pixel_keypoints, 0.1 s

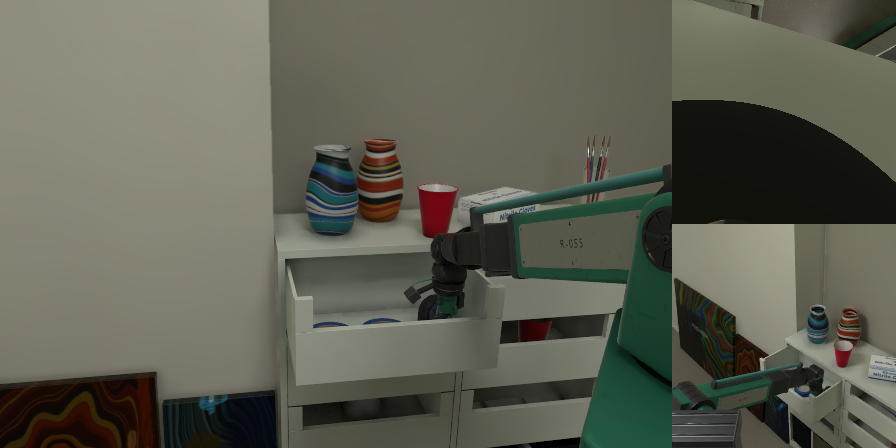R 239 238 1168, -1 96 28, 62 22 -75, 40. Camera 583, 1 -96 -28

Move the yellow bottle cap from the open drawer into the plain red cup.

R610592503
